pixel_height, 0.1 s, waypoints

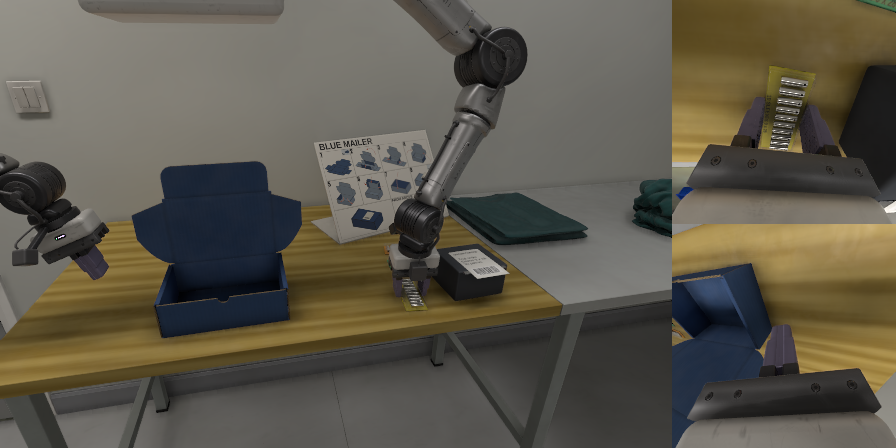R -444 350 603, 33 94 8, -92 34 -21, 0. L 161 463 708, -1 99 14, 100 -1 8, 46. Base. Camera 480, 0 40 92, 100 1 0

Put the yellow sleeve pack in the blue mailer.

R097268130500500500501 L409276043499500500496 B500500500
